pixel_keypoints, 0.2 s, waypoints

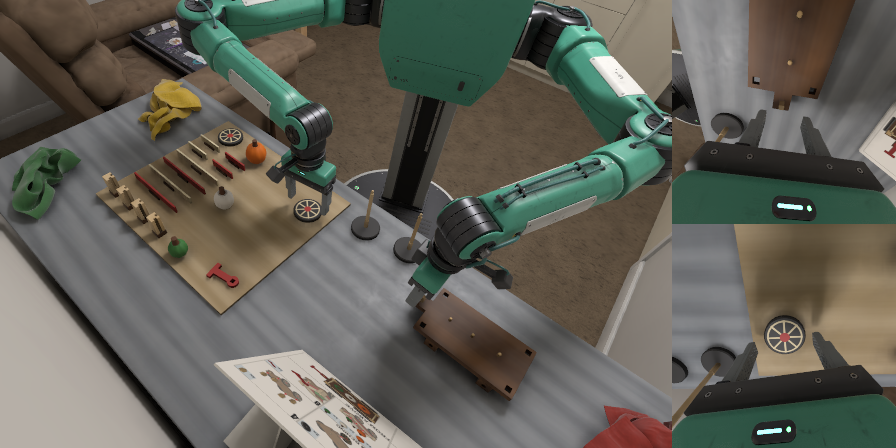R -64 -54 907, -6 63 77, -85 -44 30, 82. L 162 124 747, -15 57 81, -64 56 -52, 52. Camera 724, 6 -63 -78

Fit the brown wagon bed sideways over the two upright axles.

R472405501490478501454450501 L606568548574630542593593541
